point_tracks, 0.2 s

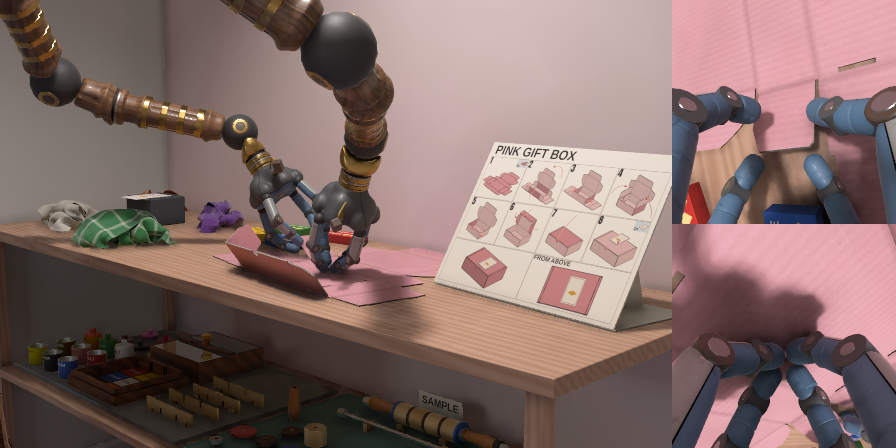R -9 79 1829, -23 85 47, -51 -51 69, 10, tips 0 -13 176, 17 0 179, 0 17 179, -17 0 179. L -66 27 2022, 54 83 -15, -45 13 -88, 60, tips 0 39 178, 40 0 179, 0 -40 179, -40 0 179. Base. Camera 373, 0 -99 -15
0: (344.8, 210.7, 1.772)
1: (334.6, 266.4, 1.818)
2: (327.0, 258.2, 1.839)
3: (0.000, -0.013, 0.176)
4: (0.017, 0.000, 0.179)
5: (0.000, 0.017, 0.179)
6: (-0.017, 0.000, 0.179)
10: (276.7, 190.5, 2.040)
11: (296.4, 238.1, 1.987)
12: (313.7, 232.8, 2.058)
13: (0.000, 0.039, 0.178)
14: (0.040, 0.000, 0.179)
15: (0.000, -0.040, 0.179)
16: (-0.040, 0.000, 0.179)
base: (0.000, 0.000, 0.000)

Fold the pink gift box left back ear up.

0: (343.1, 219.7, 1.776)
1: (337.1, 279.8, 1.811)
2: (320.9, 262.1, 1.854)
3: (0.000, -0.047, 0.189)
4: (0.017, -0.005, 0.179)
10: (291.2, 189.5, 2.027)
11: (305.1, 240.3, 1.977)
12: (324.6, 235.1, 2.044)
13: (0.000, 0.040, 0.178)
14: (0.040, 0.000, 0.178)
15: (0.000, -0.039, 0.179)
16: (-0.040, 0.001, 0.180)
